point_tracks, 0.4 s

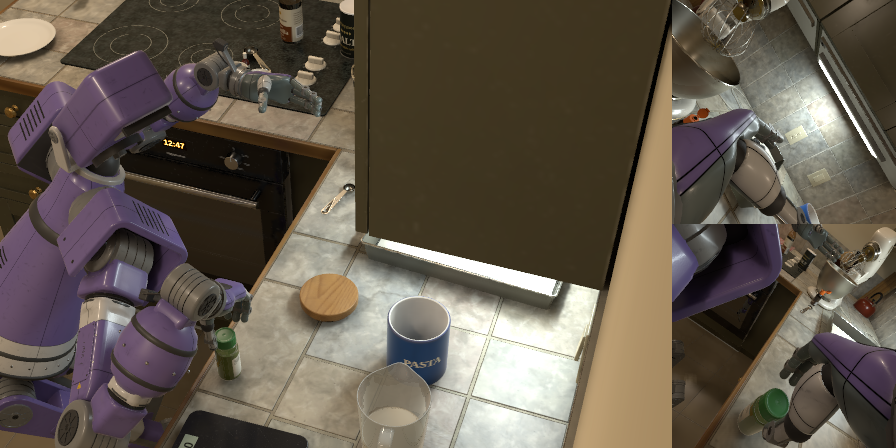R -199 182 1685, 1 75 66, 34 -63 70, 57, tips 15 11 125, 21 83 126, 4 82 125, -12 83 122. L -93 -241 1947, 35 59 -73, -93 15 -32, 96, tips 15 12 123, 21 -106 124, 4 -106 125, -13 -107 122. Camera 1370, -2 -75 -66
0: (214.2, 278.2, 1.605)
1: (211.5, 342.8, 1.658)
2: (230.0, 311.9, 1.712)
3: (0.015, 0.011, 0.125)
4: (0.021, 0.083, 0.126)
5: (0.004, 0.082, 0.125)
6: (-0.012, 0.083, 0.122)
10: (271.2, 75.5, 2.034)
11: (261.5, 107.1, 1.928)
12: (316.0, 100.7, 1.965)
13: (0.015, 0.012, 0.123)
14: (0.021, -0.106, 0.124)
15: (0.004, -0.106, 0.125)
16: (-0.013, -0.107, 0.122)

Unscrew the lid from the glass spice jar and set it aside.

0: (214.9, 285.8, 1.618)
1: (214.0, 346.8, 1.675)
2: (229.0, 321.5, 1.719)
3: (0.015, 0.018, 0.125)
4: (0.021, 0.076, 0.126)
5: (0.004, 0.073, 0.125)
6: (-0.012, 0.074, 0.122)
10: (271.3, 75.4, 2.034)
11: (261.5, 107.0, 1.928)
12: (316.1, 100.6, 1.965)
